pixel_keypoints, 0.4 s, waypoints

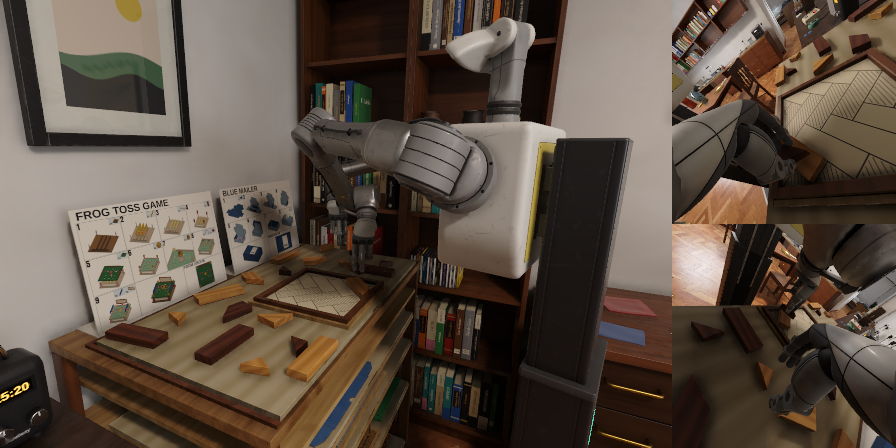R 17 58 1332, -1 98 18, 6 18 -98, 54, tips 13 16 134, 26 86 136, 7 86 135, -11 43 71. L 72 130 1093, -1 98 18, 13 -18 98, 19, tips 16 -32 134, 26 -68 135, 6 -68 135, -11 -47 60. Base. Camera 449, 1 -98 -22

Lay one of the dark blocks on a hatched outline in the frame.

R504474500503518500504525500t500500500i500500500m500501500r500500500 L532502520532557512530559528t497489497i499506498m500505498r500500500 B500500500
